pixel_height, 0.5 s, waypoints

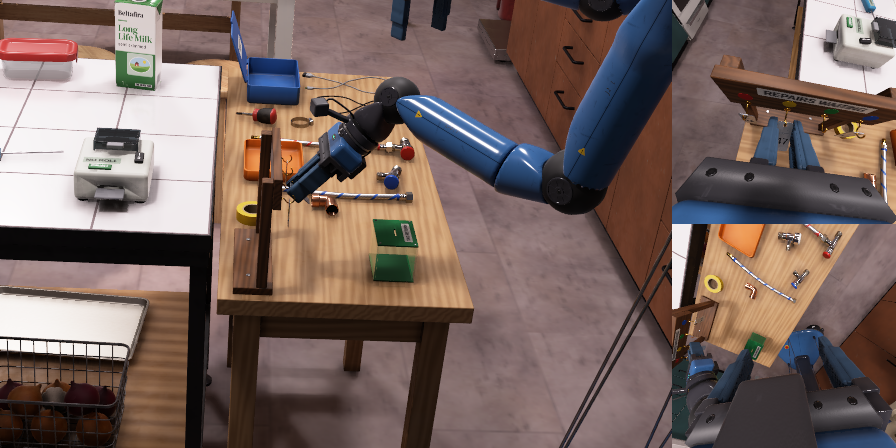R 203 636 1906, 0 100 0, 73 0 68, 94. L 8 843 1648, -66 75 -4, -6 0 100, 20. Camera 1006, 4 48 88, 100 -9 0

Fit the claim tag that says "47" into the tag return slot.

L297185169503499463494
